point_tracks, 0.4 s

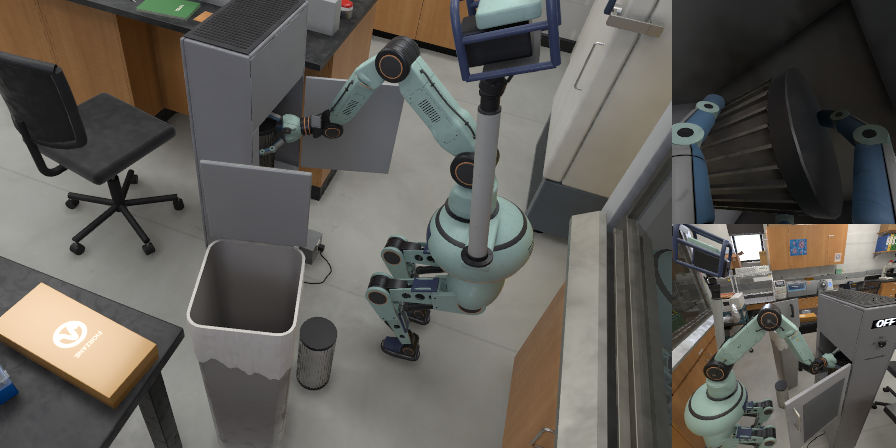R -261 -308 1743, -99 8 10, -6 -97 25, 123, tips 0 -80 146, 41 26 147, -69 41 147. Camera 1869, 10 -69 -71
0: (292.0, 126.9, 1.732)
1: (257.0, 150.6, 1.726)
2: (256.1, 111.0, 1.761)
3: (0.000, -0.080, 0.146)
4: (0.041, 0.026, 0.147)
5: (-0.069, 0.041, 0.147)

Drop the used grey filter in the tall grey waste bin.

0: (317.3, 129.2, 1.721)
1: (281.8, 150.5, 1.718)
2: (281.0, 114.8, 1.749)
3: (-0.001, -0.049, 0.151)
4: (0.017, 0.015, 0.142)
5: (-0.029, 0.010, 0.151)
